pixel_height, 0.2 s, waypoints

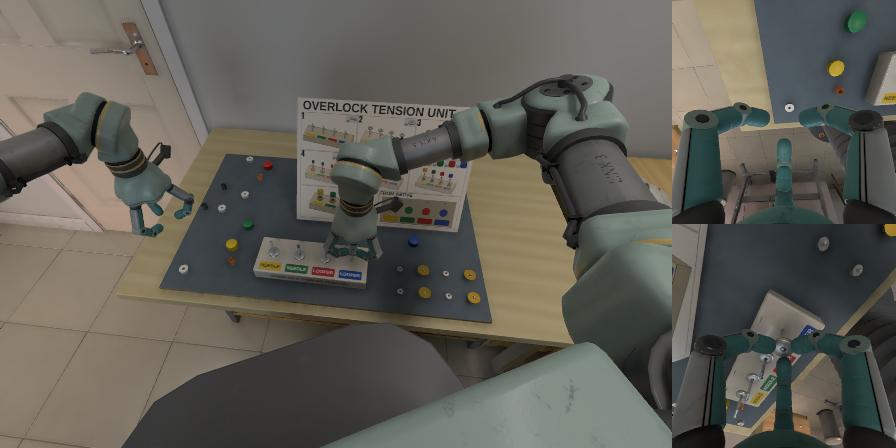R 37 577 379, 0 100 0, -14 0 -99, 19, tips 0 -19 132, 15 9 132, -15 8 133. L -361 522 421, 0 100 0, 95 0 32, 36, tips 0 26 133, 23 -13 133, -23 -13 133. Base. Head -18 51. Camera 662, 0 79 62, 100 0 0

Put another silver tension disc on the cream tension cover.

R351254069500500500485t500505497i492497495m509496494 L166219139t500500500i500500500m500500500
